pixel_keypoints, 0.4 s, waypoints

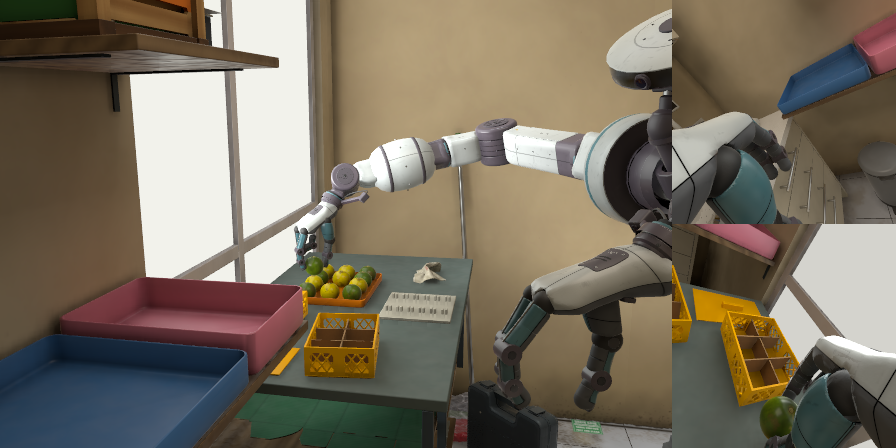R -63 107 1749, -1 99 17, -85 8 -51, 29, tips 22 23 153, 22 90 154, 9 55 79. L 226 172 659, -18 97 15, 97 15 21, 59, tips 21 -18 154, 34 -97 155, 9 -98 155. Base. Camera 574, -2 -98 -19

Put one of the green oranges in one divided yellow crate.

R446507415451575414440577418t501515497i502486497m500500500 L740580499748748500677738499t500500500i500499500 B500500500
